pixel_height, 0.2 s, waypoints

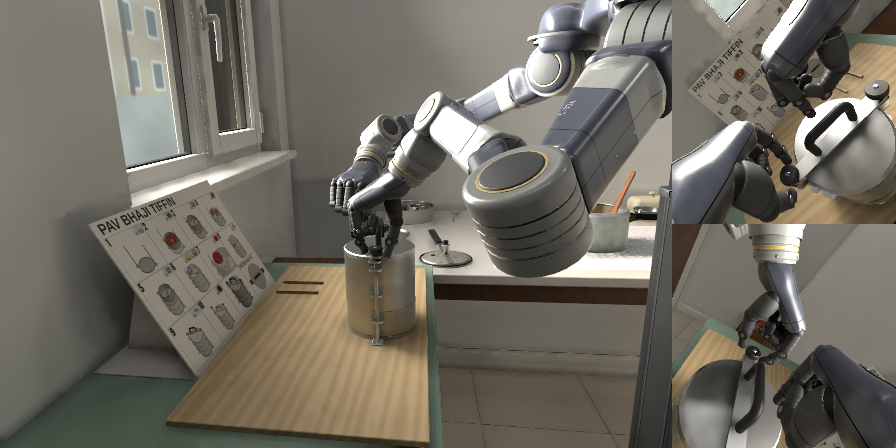R 31 228 841, -14 94 -30, -40 -33 -86, 0, tips 21 44 81, 17 48 124, 6 43 74, -10 40 66, -22 39 60. L 55 239 753, -1 100 0, 93 1 -37, 15, tips 10 -26 124, 21 -68 125, 7 -44 69, -10 -41 63, -21 -40 56. Base. Camera 429, -1 25 97, 100 5 0

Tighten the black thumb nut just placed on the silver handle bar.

R357228201i500500500m500500500r500500500l500500500 L374247190500500500495t507495499i495506499m500500499r500500500l500500500 B500500500
